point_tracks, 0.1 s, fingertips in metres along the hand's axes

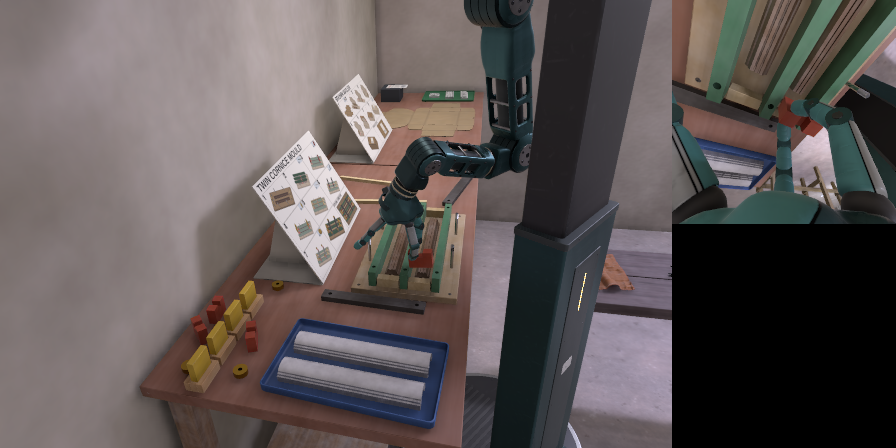R 172 64 1124, 23 86 46, 94 -6 -35, 90, tips 0 -122 127, 16 9 153, -16 9 152. Base. Camera 701, -8 -88 -47
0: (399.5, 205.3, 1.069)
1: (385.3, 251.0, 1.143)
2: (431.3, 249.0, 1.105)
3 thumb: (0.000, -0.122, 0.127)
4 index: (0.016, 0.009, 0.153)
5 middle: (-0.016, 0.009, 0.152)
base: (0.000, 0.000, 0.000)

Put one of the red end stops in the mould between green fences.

0: (399.5, 206.8, 1.071)
1: (388.3, 252.2, 1.143)
2: (428.1, 250.5, 1.110)
4 index: (0.008, 0.005, 0.149)
5 middle: (-0.008, 0.005, 0.148)
